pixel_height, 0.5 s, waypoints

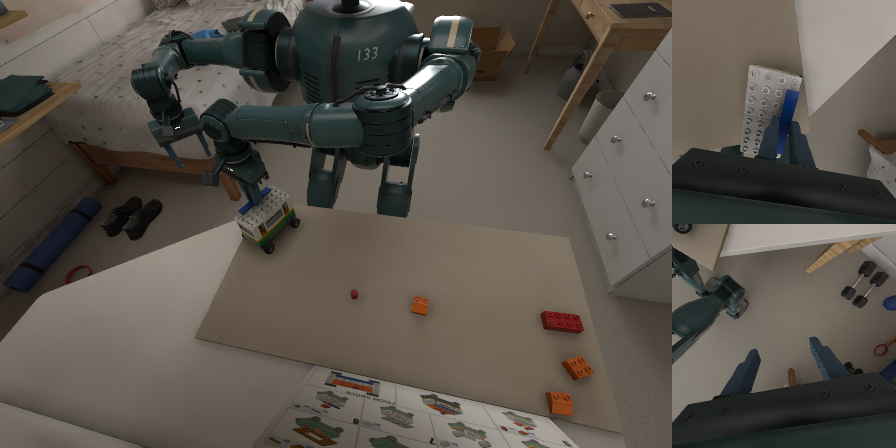R -430 522 655, 0 100 0, -85 0 -53, 69. L -236 525 497, -1 100 0, -80 -1 60, 15. Base. Camera 653, -6 79 61, 100 7 0

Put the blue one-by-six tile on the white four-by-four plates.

R192156131 L253196129500500500515 B500500500
